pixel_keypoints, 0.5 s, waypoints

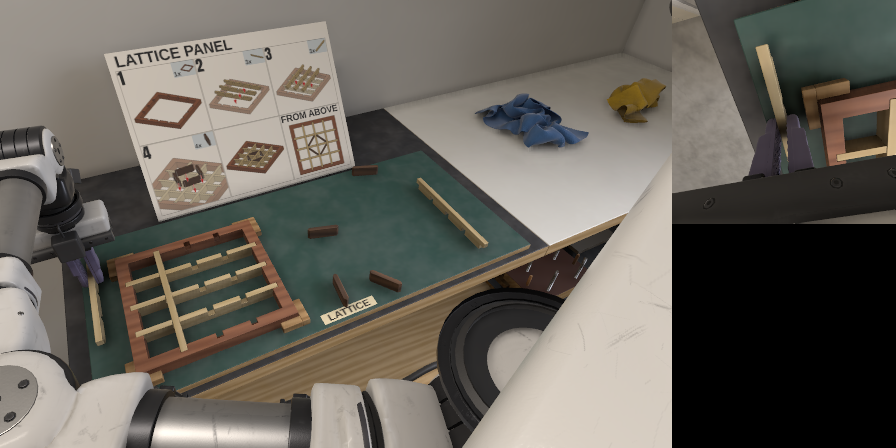R -384 81 701, -2 74 67, 89 -29 34, 8. Camera 567, 2 -74 -67

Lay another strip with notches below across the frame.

R221476483245568486259562483
